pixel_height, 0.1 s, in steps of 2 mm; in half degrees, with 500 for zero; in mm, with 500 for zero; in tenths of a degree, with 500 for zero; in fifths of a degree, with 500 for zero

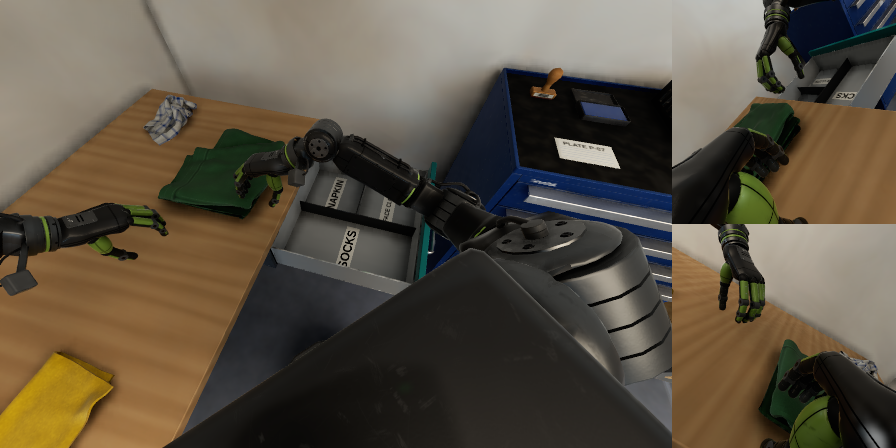R -184 473 378, -32 94 -13, -93 -28 23, 55, tips 15 12 124, 21 81 126, 4 82 125, -12 82 121, -28 84 109. L -406 483 261, 15 98 14, -68 20 -70, 60, tips 15 -9 124, 21 -84 125, 4 -84 125, -13 -85 122, -28 -87 109. Base. Head -31 57. Camera 1383, 0 84 54, 100 0 0

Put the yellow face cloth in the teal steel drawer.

R254197462508480490499t500500500i500499500m500499500r500499500l500499500 L146241450500500500501t500499500i500500500m500500500r500500500l500501500 B500500500
